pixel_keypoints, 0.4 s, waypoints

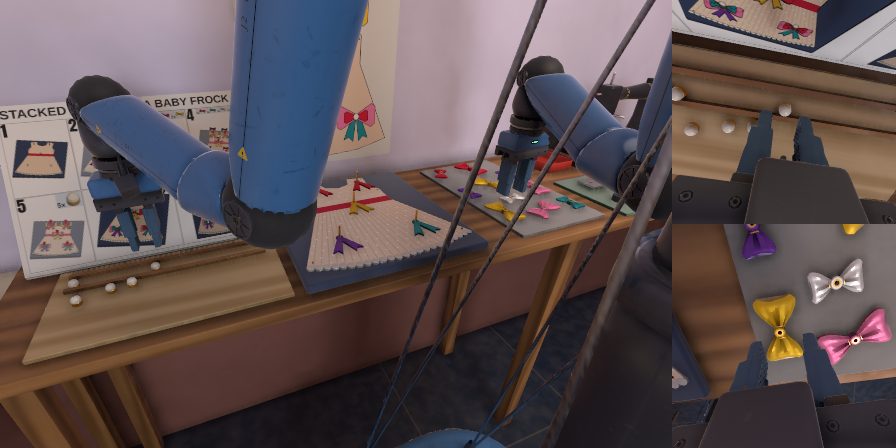R 383 -81 788, 1 86 50, 92 -20 33, 37. L -323 26 615, 1 86 50, 93 -19 30, 24. Base. Camera 389, -1 -87 -50

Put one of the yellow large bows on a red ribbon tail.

R688363493663449494682442494 L289423501 B500500500
